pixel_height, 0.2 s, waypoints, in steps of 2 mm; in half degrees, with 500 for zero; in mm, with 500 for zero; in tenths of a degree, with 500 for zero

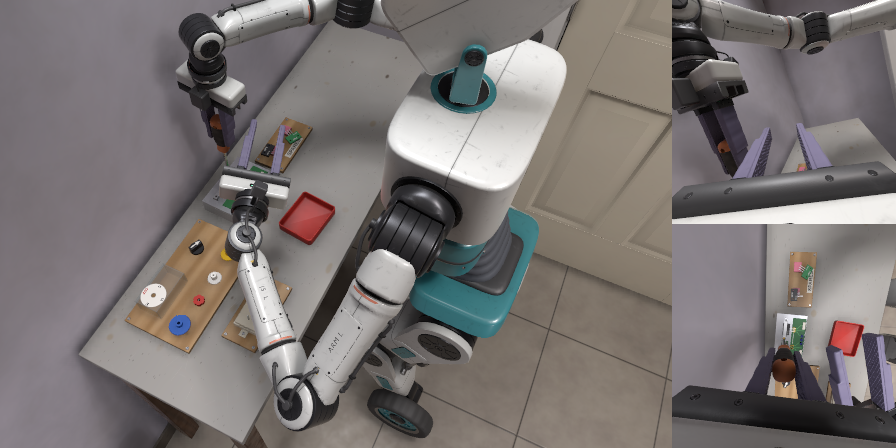R -247 897 782, -5 100 3, 85 6 -52, 33. L -146 868 769, 11 -5 99, 98 20 -10, 46. Base. Camera 1887, -1 85 53, 100 1 0

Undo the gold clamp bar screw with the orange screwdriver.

R221135492501473499468 L266129509500500500500
